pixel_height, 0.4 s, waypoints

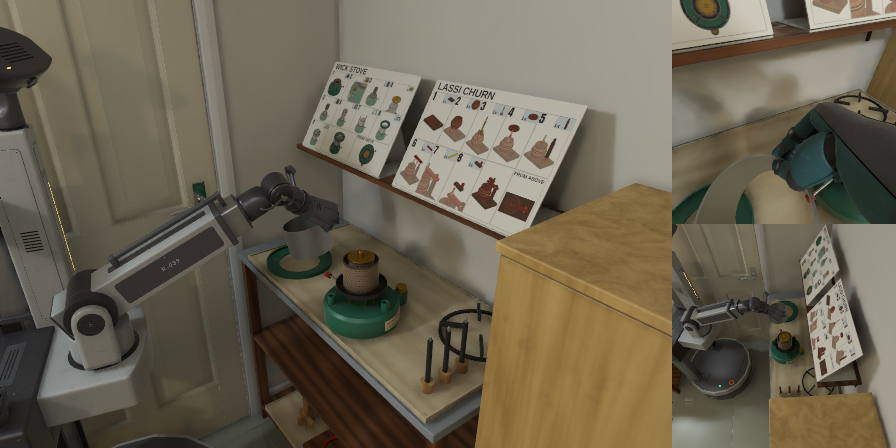R -46 601 1275, 0 76 64, 99 7 -9, 0, tips 14 40 122, 22 51 120, 6 53 122, -8 28 64, -18 31 56. Base. Camera 845, -1 43 90, 100 3 0

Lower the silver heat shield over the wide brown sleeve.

R335216293498512512500t508531482i499493497m499486492r500500499l501500500 B500500500
